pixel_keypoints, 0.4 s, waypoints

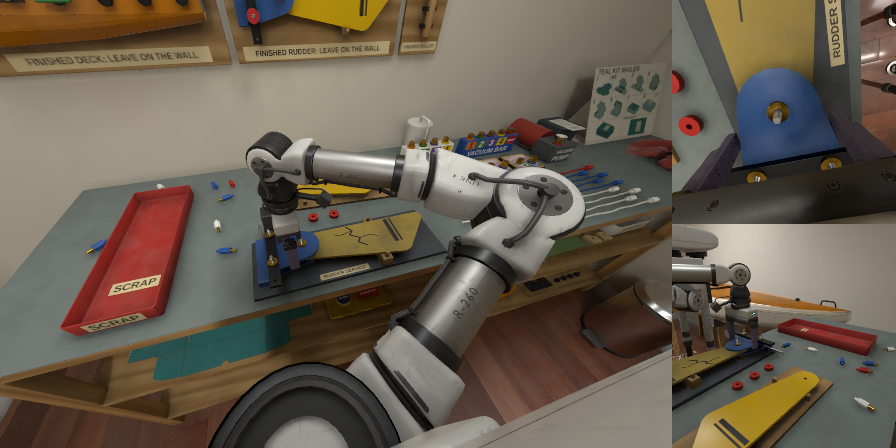R -106 48 535, 0 71 71, 28 68 -68, 104. Base. Camera 474, 0 -71 -71

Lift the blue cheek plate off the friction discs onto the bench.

R446468492451502488457556500 B500500500
